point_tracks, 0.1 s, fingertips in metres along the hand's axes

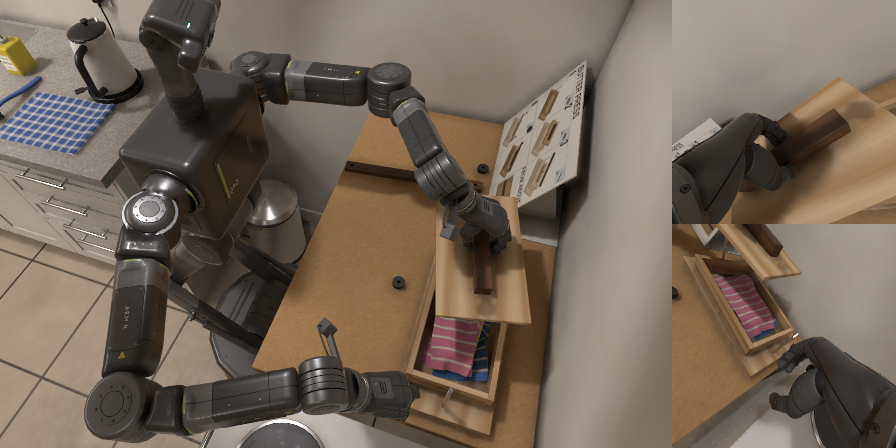R 93 324 864, 6 58 81, 99 -16 4, 40, tips 15 19 124, 23 74 126, 6 74 125, -10 40 66, -22 39 60. L 299 46 962, 6 57 82, -99 -7 12, 26, tips 16 -28 124, 24 -69 125, 6 -69 125, -10 -42 56, -22 -41 51. Base. Camera 1045, -6 -58 -81
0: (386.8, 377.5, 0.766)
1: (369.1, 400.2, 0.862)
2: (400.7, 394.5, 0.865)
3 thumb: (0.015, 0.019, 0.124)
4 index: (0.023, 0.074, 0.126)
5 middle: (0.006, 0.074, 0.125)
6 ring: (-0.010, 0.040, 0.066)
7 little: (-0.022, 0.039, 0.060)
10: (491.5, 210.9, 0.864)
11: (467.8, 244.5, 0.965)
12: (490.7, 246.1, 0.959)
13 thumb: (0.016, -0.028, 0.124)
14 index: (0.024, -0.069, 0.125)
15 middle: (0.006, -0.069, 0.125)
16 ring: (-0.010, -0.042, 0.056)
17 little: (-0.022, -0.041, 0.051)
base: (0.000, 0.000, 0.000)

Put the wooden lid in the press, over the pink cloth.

0: (386.7, 377.2, 0.765)
1: (369.1, 400.0, 0.862)
2: (400.6, 394.2, 0.864)
3 thumb: (0.015, 0.020, 0.125)
6 ring: (-0.010, 0.041, 0.066)
7 little: (-0.021, 0.039, 0.059)
10: (497.9, 229.0, 0.834)
11: (476.9, 261.7, 0.935)
12: (493.1, 264.0, 0.929)
13 thumb: (0.018, -0.056, 0.113)
14 index: (0.022, -0.054, 0.121)
15 middle: (0.005, -0.055, 0.120)
16 ring: (-0.011, -0.042, 0.057)
17 little: (-0.021, -0.041, 0.051)
